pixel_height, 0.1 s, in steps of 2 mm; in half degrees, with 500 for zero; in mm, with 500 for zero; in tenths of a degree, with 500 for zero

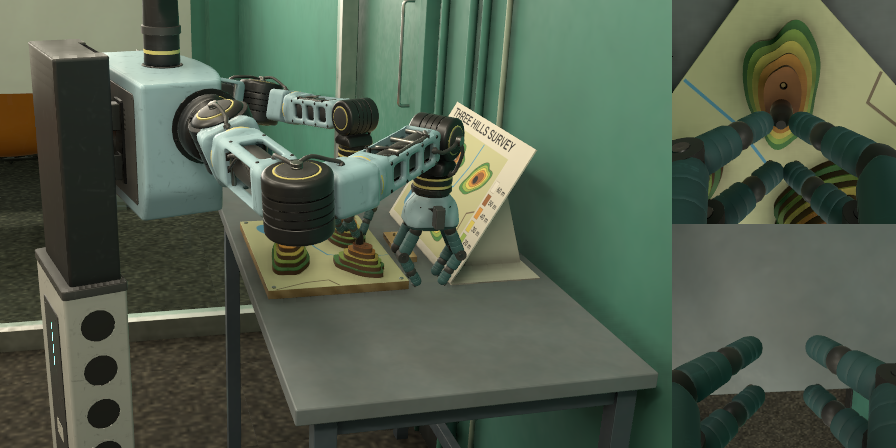R 157 555 1326, 0 100 0, 98 0 18, 26, tips 18 -21 131, 19 21 131, -19 21 131, -19 -21 131. L 46 604 1660, 0 100 0, -57 0 -82, 9, tips 19 11 130, 19 -14 131, -19 -8 130, -19 7 130. Base. Camera 1521, 1 34 94, 100 -3 0

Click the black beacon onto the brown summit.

R425272483500500500499t500500499m500500500r500501500 L350223463500500500525t500517500i500484500m500482500r500518500 B500500500
